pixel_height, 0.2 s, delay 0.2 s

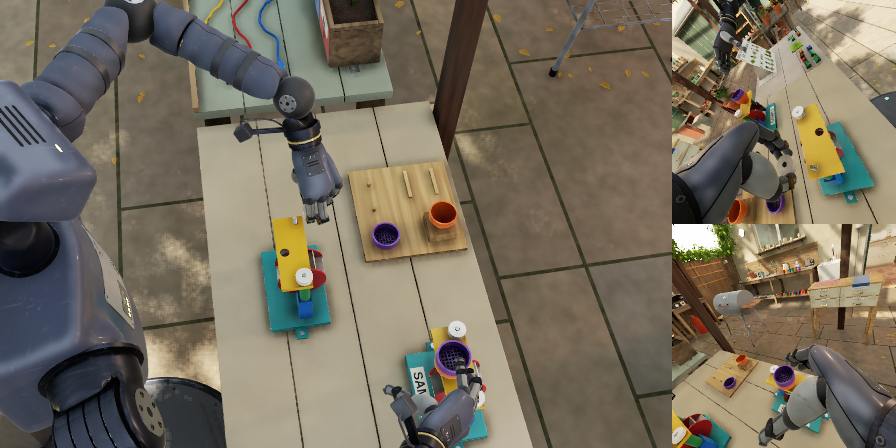R 163 1100 393, -25 64 72, 94 0 33, 96, tips 15 -12 123, 21 106 124, 4 106 125, -13 107 122, -28 104 102. L -21 1194 754, 1 100 0, -39 0 92, 22, tips 14 -28 124, 23 -64 125, 6 -66 125, -10 -43 56, -22 -42 51. Base. Camera 1403, 2 86 52, 100 -2 0

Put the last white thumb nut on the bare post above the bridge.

R426378303 L293210203500497501485t502484495i499509497m500508497r500500500l501500500 B500500500
